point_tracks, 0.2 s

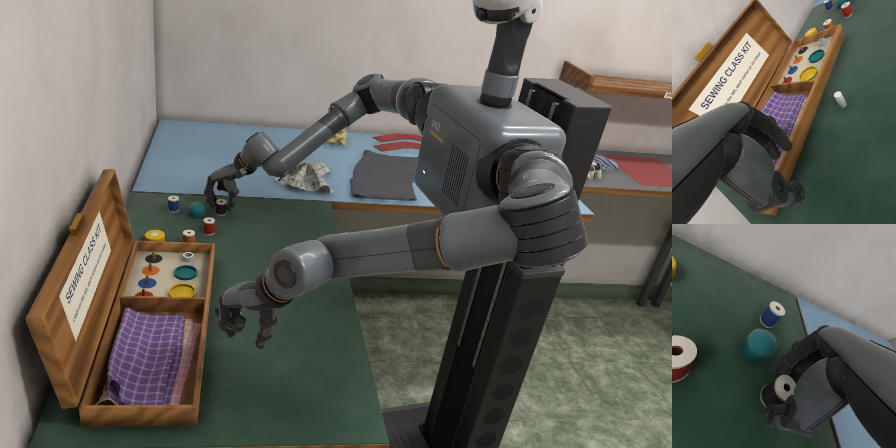R -323 -58 1664, -12 86 49, -91 -30 30, 34, tips 17 21 123, 26 71 125, 6 72 125, -13 40 67. L -156 192 1038, -12 87 48, 83 35 -43, 40, tips 17 -19 124, 26 -75 125, 6 -75 125, -13 -40 67. Camera 1625, 12 -87 -48
0: (221.6, 163.9, 1.605)
1: (228.7, 205.3, 1.656)
2: (212.6, 199.9, 1.672)
3: (0.017, 0.021, 0.123)
4: (0.026, 0.071, 0.125)
5: (0.006, 0.072, 0.125)
6: (-0.013, 0.040, 0.067)
10: (250.3, 275.8, 0.981)
11: (259.8, 339.6, 1.025)
12: (233.6, 325.0, 1.051)
13: (0.017, -0.019, 0.124)
14: (0.026, -0.075, 0.125)
15: (0.006, -0.075, 0.125)
16: (-0.013, -0.040, 0.067)

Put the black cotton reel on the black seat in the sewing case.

0: (221.6, 163.8, 1.605)
1: (227.6, 204.9, 1.657)
2: (213.6, 200.2, 1.671)
3: (0.017, 0.023, 0.123)
4: (0.026, 0.066, 0.125)
5: (0.006, 0.067, 0.125)
10: (250.5, 275.8, 0.981)
11: (260.0, 339.7, 1.025)
12: (233.8, 325.0, 1.050)
13: (0.017, -0.018, 0.124)
16: (-0.013, -0.041, 0.067)
